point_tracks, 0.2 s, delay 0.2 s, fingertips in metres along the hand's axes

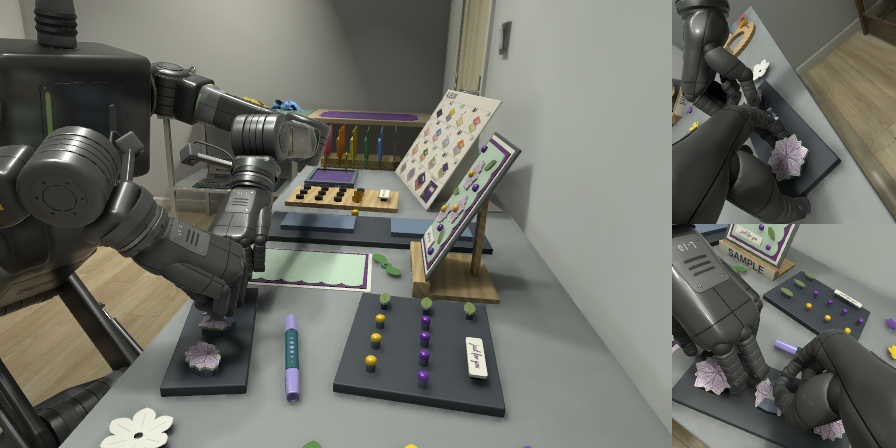R -140 99 572, -5 78 63, 100 -1 9, 0, tips 17 45 119, 17 53 121, 6 44 65, -10 42 58, -22 41 53. L -144 89 660, -3 96 27, 13 -26 96, 66, tips 15 -6 125, 23 -87 125, 6 -87 125, -10 -40 66, -22 -39 59. Base. Camera 325, 3 -95 -32
0: (204.1, 228.4, 0.497)
1: (207.5, 307.0, 0.571)
2: (224.7, 306.6, 0.573)
3 thumb: (0.017, 0.045, 0.119)
4 index: (0.017, 0.053, 0.121)
5 middle: (0.006, 0.044, 0.065)
6 ring: (-0.010, 0.042, 0.058)
7 little: (-0.022, 0.041, 0.053)
10: (226.8, 202.5, 0.628)
11: (239.4, 276.6, 0.701)
12: (217.9, 301.5, 0.619)
13 thumb: (0.015, -0.006, 0.125)
14 index: (0.023, -0.087, 0.125)
15 middle: (0.006, -0.087, 0.125)
16 ring: (-0.010, -0.040, 0.066)
17 little: (-0.022, -0.039, 0.059)
base: (0.000, 0.000, 0.000)

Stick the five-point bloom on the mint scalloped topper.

0: (205.5, 231.5, 0.500)
1: (207.7, 309.0, 0.574)
2: (224.9, 308.7, 0.576)
3 thumb: (0.016, 0.039, 0.123)
4 index: (0.016, 0.058, 0.124)
5 middle: (0.006, 0.043, 0.073)
6 ring: (-0.010, 0.041, 0.064)
7 little: (-0.021, 0.039, 0.058)
10: (227.7, 207.9, 0.628)
11: (240.5, 279.7, 0.705)
12: (218.8, 307.1, 0.621)
13 thumb: (0.015, -0.007, 0.125)
14 index: (0.024, -0.086, 0.125)
15 middle: (0.005, -0.093, 0.127)
16 ring: (-0.010, -0.041, 0.066)
17 little: (-0.021, -0.039, 0.060)
